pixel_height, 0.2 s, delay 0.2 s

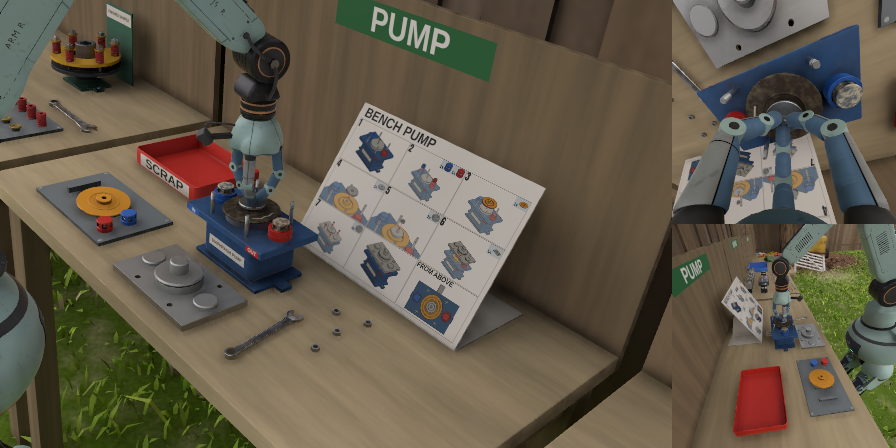R -75 615 1214, 1 100 0, 14 0 99, 7, tips 0 -11 146, 9 7 145, -11 5 146. Base. Camera 758, 6 48 88, 99 -12 0

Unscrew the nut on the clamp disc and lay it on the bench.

R251194141499396500493t499503499i499496499m506498498
